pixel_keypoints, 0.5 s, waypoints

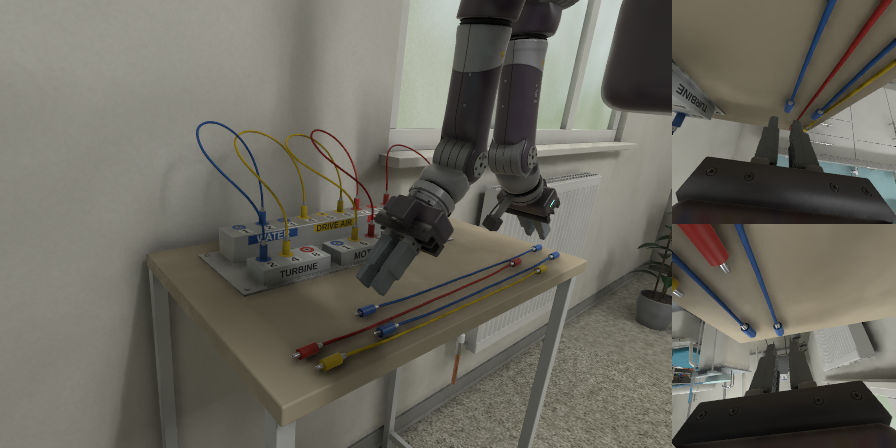R 414 11 842, 51 57 64, -62 -27 73, 18. L 52 76 558, -59 77 -23, 63 27 -72, 18. Base. Camera 284, 6 -95 -30

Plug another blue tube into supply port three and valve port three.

R685477507706532508688524507 L583512511545621513526605513 B500500500
